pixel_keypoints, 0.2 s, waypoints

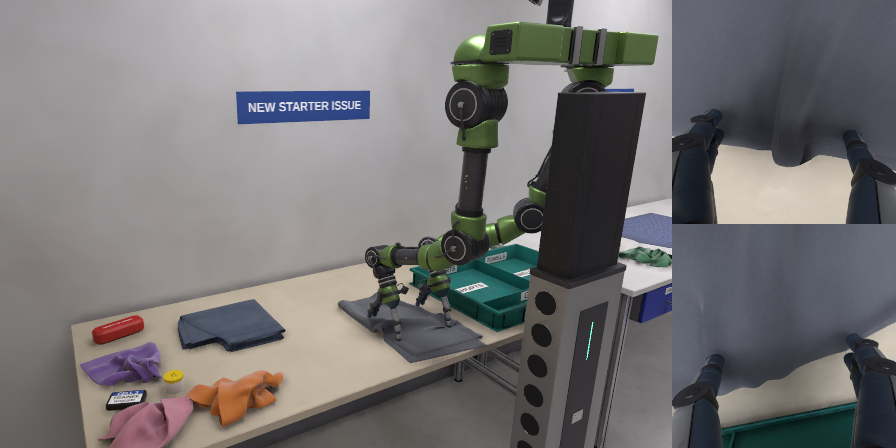R 348 313 1738, -7 92 39, -51 -37 78, 126, tips 0 -76 145, 12 74 146, -12 74 146. L 164 339 1650, -7 92 39, 51 37 -78, 126, tips 0 75 145, 12 -74 147, -12 -74 146. Base. Camera 815, 0 -96 -28

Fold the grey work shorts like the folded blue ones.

R603588495612648495585617495t500500500i500499500m500500500 L552603497561667497536632497t500499501i500501500m500500500 B500500500
